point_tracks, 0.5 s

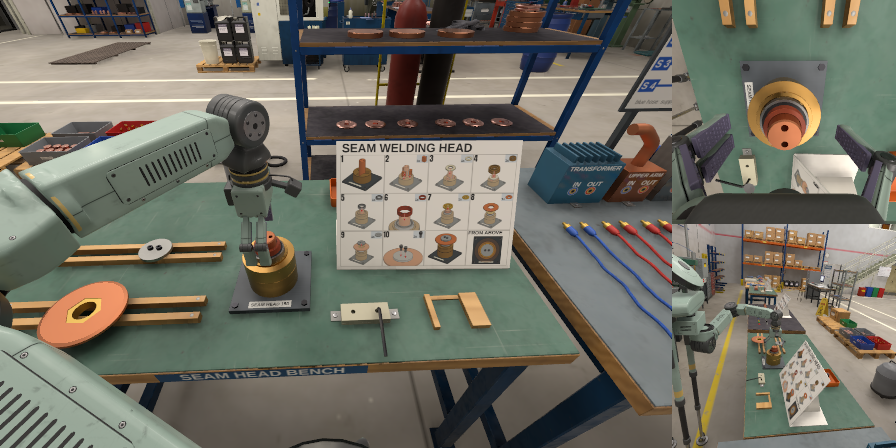R -146 33 590, 0 76 65, -4 -65 76, 120. Base. Head -4 40. Camera 538, 0 -77 -64
0: (252.9, 190.2, 0.512)
1: (258.0, 265.0, 0.537)
2: (268.5, 217.4, 0.643)
base: (0.000, 0.000, 0.000)
head: (-0.062, 0.699)

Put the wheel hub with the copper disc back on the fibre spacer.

0: (172.9, 196.1, 0.444)
1: (198.3, 259.1, 0.518)
2: (211.4, 214.8, 0.571)
head: (-0.064, 0.699)
